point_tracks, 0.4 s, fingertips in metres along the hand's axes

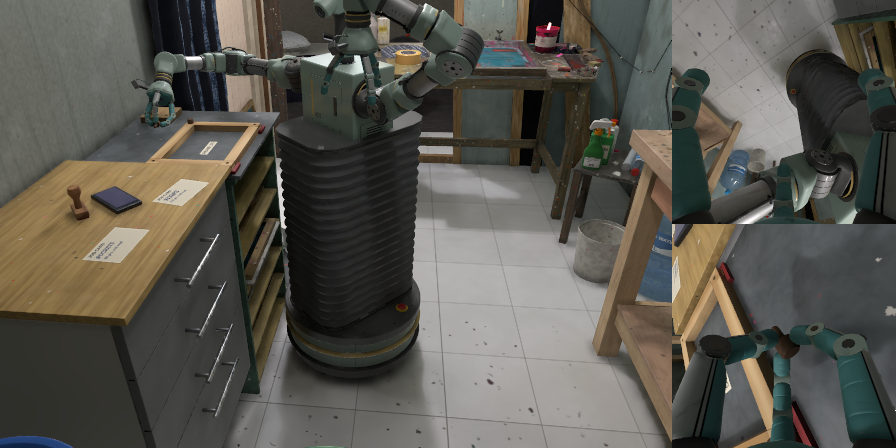R -612 -347 1849, -3 94 -34, -9 33 94, 17, tips 0 -15 144, 16 6 145, -17 7 145. L 53 -324 1314, 2 86 50, -99 -6 15, 142, tips 0 82 147, 71 -41 147, -71 -41 147. Base. Camera 1599, -2 -86 -51
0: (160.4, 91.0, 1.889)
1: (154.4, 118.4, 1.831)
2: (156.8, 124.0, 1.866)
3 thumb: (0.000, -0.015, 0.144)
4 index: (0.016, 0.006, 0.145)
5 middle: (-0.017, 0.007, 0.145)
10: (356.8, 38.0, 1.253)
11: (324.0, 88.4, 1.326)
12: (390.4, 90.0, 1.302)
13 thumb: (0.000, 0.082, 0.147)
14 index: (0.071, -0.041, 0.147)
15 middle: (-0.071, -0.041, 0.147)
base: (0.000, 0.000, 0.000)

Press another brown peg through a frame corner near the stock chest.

0: (160.2, 88.1, 1.785)
1: (153.9, 123.1, 1.768)
2: (153.1, 124.1, 1.788)
3 thumb: (0.000, -0.012, 0.142)
4 index: (0.004, 0.003, 0.140)
5 middle: (-0.005, 0.004, 0.140)
10: (356.9, 38.2, 1.253)
11: (324.0, 88.6, 1.325)
12: (390.5, 90.3, 1.301)
